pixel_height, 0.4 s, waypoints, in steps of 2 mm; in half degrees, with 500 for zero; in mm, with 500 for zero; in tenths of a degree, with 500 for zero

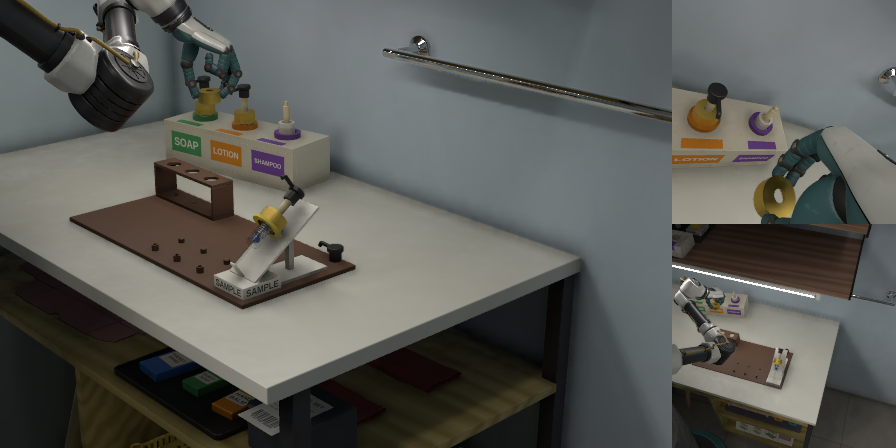R -221 476 1935, 0 100 0, 96 0 29, 32, tips 15 21 124, 24 68 125, 6 68 125, -10 43 56, -22 42 51. Base. Camera 1469, 0 35 94, 100 0 0

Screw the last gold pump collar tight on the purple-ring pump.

R207088497500500500485t501512497i499493498m500495499r500499500l501500500 B496496515
